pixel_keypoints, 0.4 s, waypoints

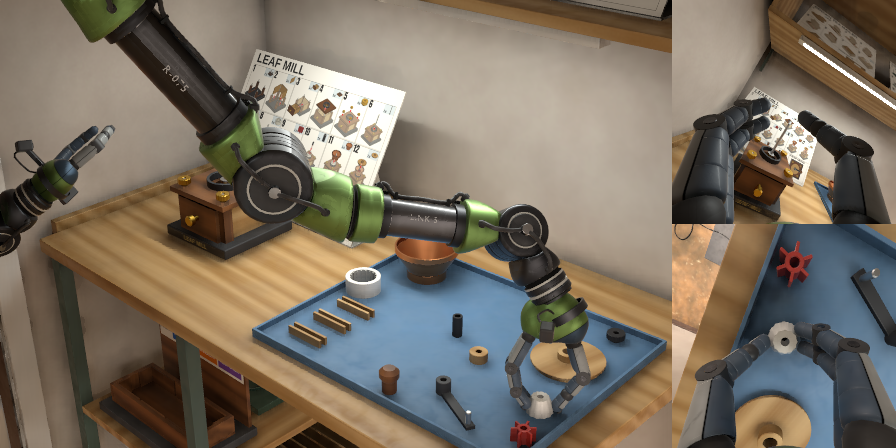R 285 242 1443, -12 98 18, -96 -16 21, 26, tips 0 -23 145, 12 19 147, -12 21 146. L -403 -151 1782, 55 -67 50, 59 -12 -80, 30, tips 0 24 145, 12 -23 146, -12 -23 146. Base. Camera 880, -3 -90 -44

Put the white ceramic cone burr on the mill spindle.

R716624496712751498694745495t500506499i500494499m500494499 L218435500272363501261371499t500500500i500500500m500500500 B500500500
